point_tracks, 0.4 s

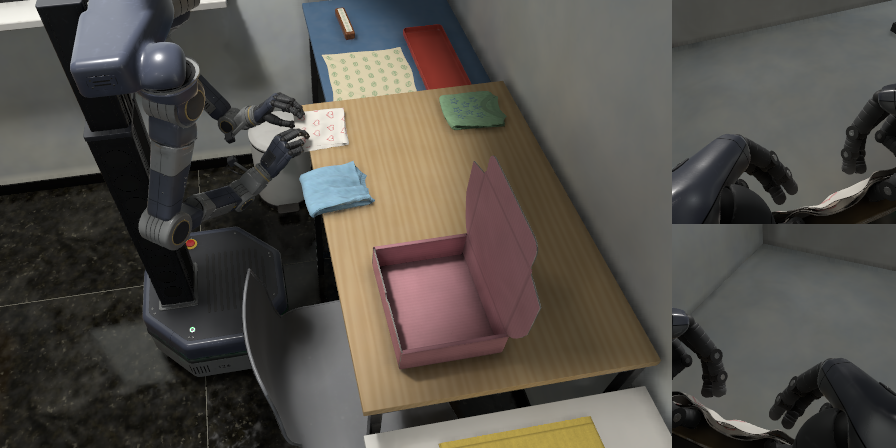R -93 -236 1640, 77 -37 52, 19 -65 -74, 16, tips 15 30 125, 24 60 126, 6 61 125, -10 40 66, -22 39 60. L -109 -304 1696, 93 35 -7, -19 65 74, 19, tips 15 -28 124, 23 -62 125, 6 -61 125, -10 -40 66, -21 -39 60. Base. Camera 1996, -1 -63 -78
0: (265.5, 151.3, 1.578)
1: (300.6, 143.0, 1.653)
2: (302.5, 133.3, 1.627)
3: (0.015, 0.030, 0.125)
4: (0.024, 0.060, 0.126)
5: (0.006, 0.061, 0.125)
6: (-0.010, 0.040, 0.066)
7: (-0.022, 0.039, 0.060)
10: (258.5, 103.2, 1.704)
11: (296.2, 122.5, 1.711)
12: (298.1, 111.9, 1.682)
13: (0.015, -0.028, 0.124)
14: (0.023, -0.062, 0.125)
15: (0.006, -0.061, 0.125)
16: (-0.010, -0.040, 0.066)
17: (-0.021, -0.039, 0.060)
base: (0.000, 0.000, 0.000)

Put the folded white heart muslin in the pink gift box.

0: (265.5, 152.1, 1.581)
1: (300.9, 141.8, 1.650)
2: (302.0, 136.3, 1.635)
3: (0.015, 0.038, 0.125)
4: (0.024, 0.051, 0.126)
5: (0.006, 0.052, 0.125)
6: (-0.010, 0.040, 0.067)
7: (-0.021, 0.039, 0.060)
10: (258.5, 104.1, 1.707)
11: (296.5, 121.6, 1.708)
12: (297.7, 114.6, 1.689)
13: (0.015, -0.034, 0.124)
14: (0.023, -0.054, 0.125)
15: (0.006, -0.053, 0.126)
